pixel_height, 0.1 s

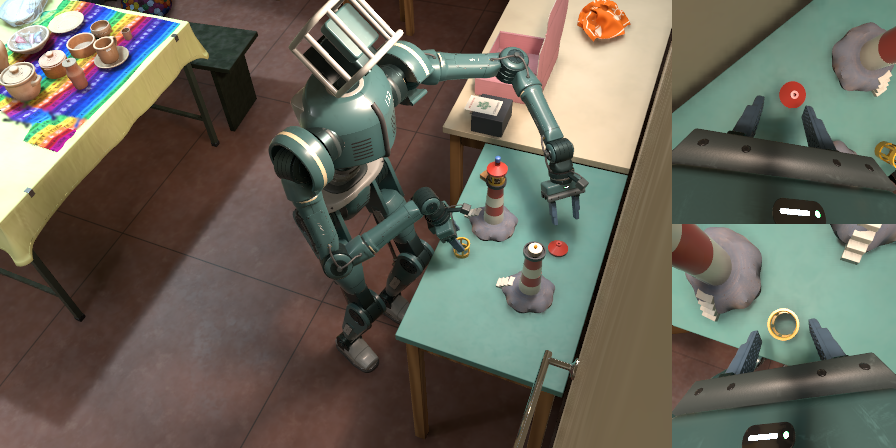R 151 1637 1255, 42 91 3, 7 0 -100, 67. L 461 1599 1271, 10 91 -41, -97 0 -24, 54. Base. Camera 1713, -10 77 63, 99 13 0

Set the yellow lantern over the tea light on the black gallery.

R457239066500500500500 L564216114 B500500500
